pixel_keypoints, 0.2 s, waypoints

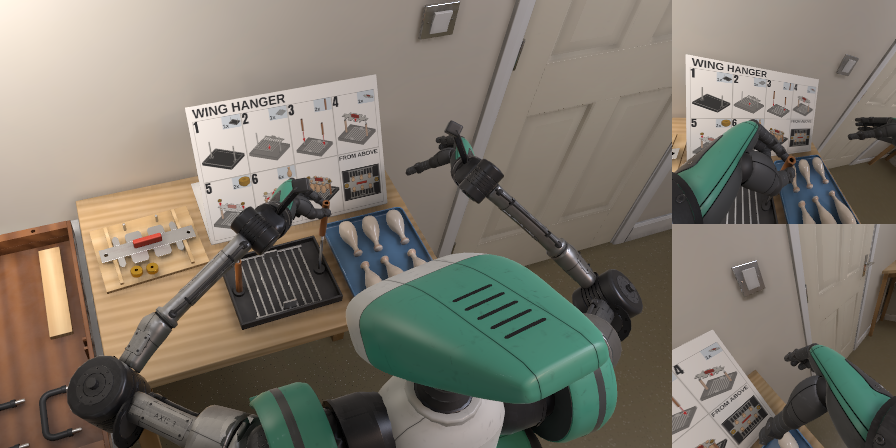R 189 -141 1405, -65 3 76, 61 -56 55, 96, tips 15 -12 123, 21 106 124, 4 106 125, -13 107 122, -28 104 102. L -25 -32 1285, 69 22 69, 36 73 -58, 2, tips 15 -34 124, 16 -57 126, 7 -45 63, -10 -43 56, -22 -42 51. Base. Camera 1166, 8 -65 -76

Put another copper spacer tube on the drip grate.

R636388500i500500500r500500500 L439453504487481505484472502t501489497i502511496m500500500r500500500l501501501 B500500500
